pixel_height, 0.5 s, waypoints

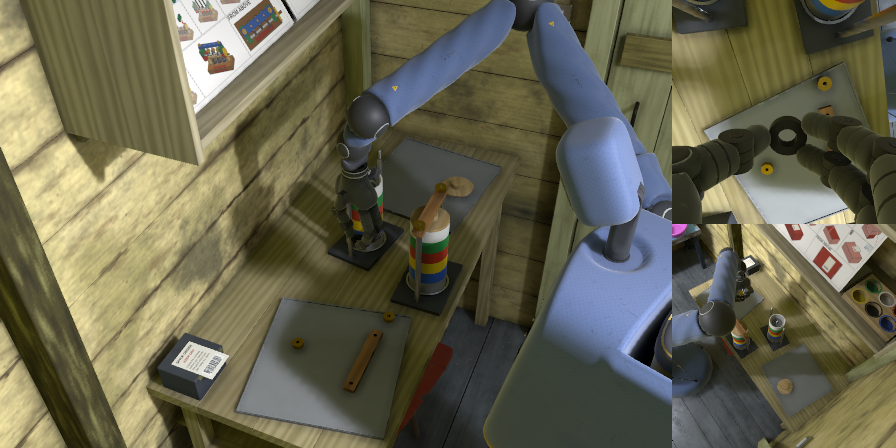R -9 1168 1323, -1 100 -1, 72 0 -69, 23, tips 0 -23 176, 15 24 178, -15 22 178. Base. Camera 1432, -3 65 76, 100 5 0

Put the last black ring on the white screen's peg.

R358188313501530500485t500504499i500496499m500496499 B500500500
